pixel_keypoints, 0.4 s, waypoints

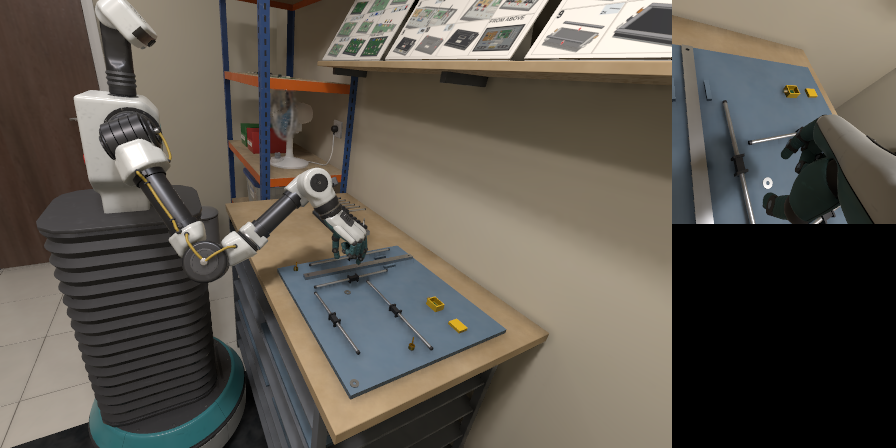R 32 89 840, -10 87 48, 95 22 -22, 28, tips 15 17 125, 15 76 126, 7 43 74, -10 40 66, -22 39 60. Base. Camera 542, 9 -90 -42

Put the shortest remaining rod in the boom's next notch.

R503553356494612367505625346t500500500i500500500m500500500r500500500l501500500 B500500500
